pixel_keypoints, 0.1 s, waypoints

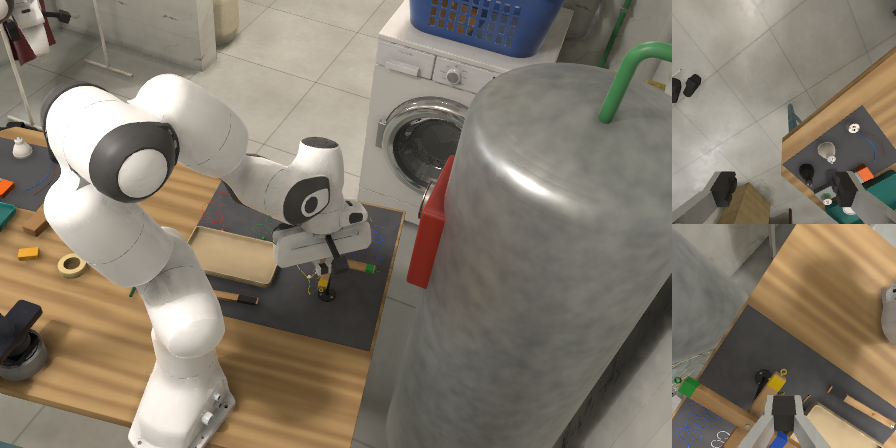R -26 90 1350, 1 85 52, -93 20 -32, 0. L -803 -472 1760, -3 66 75, 55 64 -54, 80. Camera 1218, 7 -69 -72

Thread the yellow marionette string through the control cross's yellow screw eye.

R485488500 L187176500208251500196223500
